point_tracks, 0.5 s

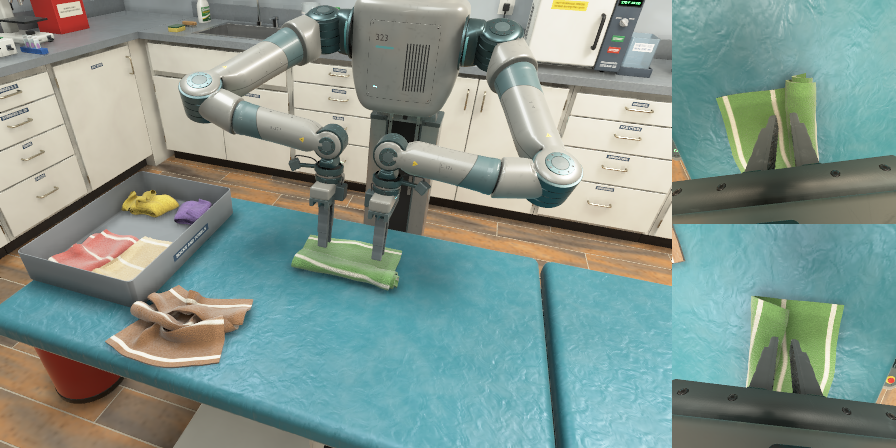R -29 40 1121, -7 89 46, 30 -42 86, 19. L 105 70 1081, -7 88 46, -31 42 -85, 19. Base. Camera 724, 3 -83 -56
0: (326.3, 195.8, 1.066)
1: (321.1, 242.1, 1.104)
2: (326.1, 235.3, 1.137)
10: (382.9, 207.6, 1.026)
11: (375.4, 255.1, 1.065)
12: (379.1, 247.6, 1.098)
base: (0.000, 0.000, 0.000)

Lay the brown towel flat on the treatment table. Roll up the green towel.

0: (327.0, 209.6, 1.104)
1: (322.6, 253.2, 1.147)
2: (327.3, 245.9, 1.179)
10: (381.9, 222.4, 1.060)
11: (375.3, 267.3, 1.103)
12: (378.9, 259.2, 1.136)
